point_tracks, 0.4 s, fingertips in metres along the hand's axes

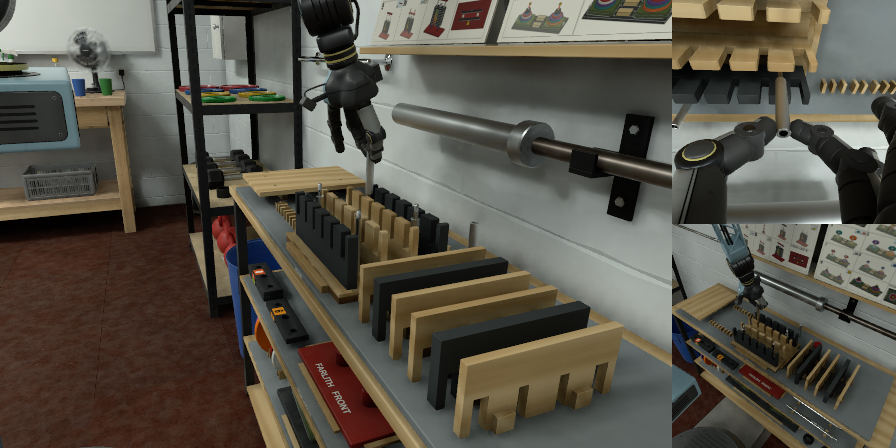R 68 -149 986, 31 82 49, -37 -37 85, 10, tips 0 -19 176, 30 94 176, 0 14 178, -30 95 177. Camera 389, 1 -94 -33
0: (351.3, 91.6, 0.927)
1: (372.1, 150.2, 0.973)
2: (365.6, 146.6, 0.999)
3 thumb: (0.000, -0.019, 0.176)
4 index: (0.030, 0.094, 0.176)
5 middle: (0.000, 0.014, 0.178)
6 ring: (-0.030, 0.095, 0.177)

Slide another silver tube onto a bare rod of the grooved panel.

0: (357.0, 98.1, 0.931)
1: (371.6, 157.0, 0.982)
2: (367.3, 154.2, 0.999)
3 thumb: (0.000, -0.011, 0.173)
5 middle: (0.000, 0.001, 0.173)
6 ring: (-0.030, 0.094, 0.176)
